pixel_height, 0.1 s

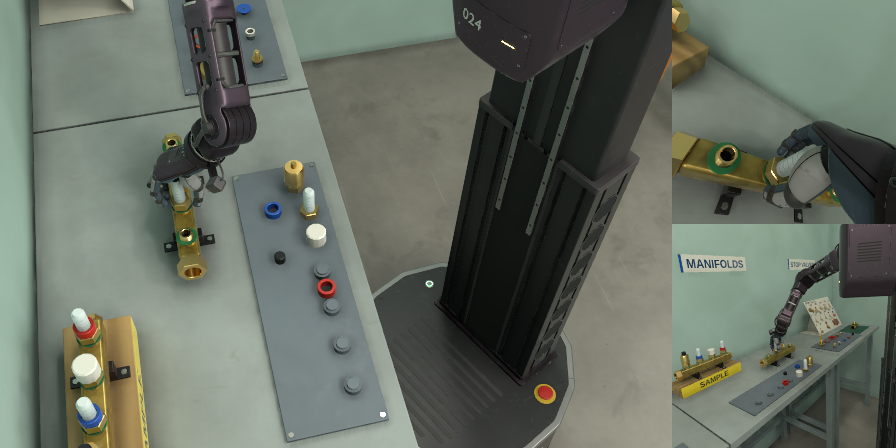R -246 1042 821, 1 100 0, -99 1 14, 38, tips 12 14 105, 20 65 105, 5 65 105, -8 34 54, -18 32 49. Base. Camera 1123, 0 80 60, 100 0 0

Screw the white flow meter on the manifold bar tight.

R179198081499447501501t500499500i500500500m500500500r500500500l500500500
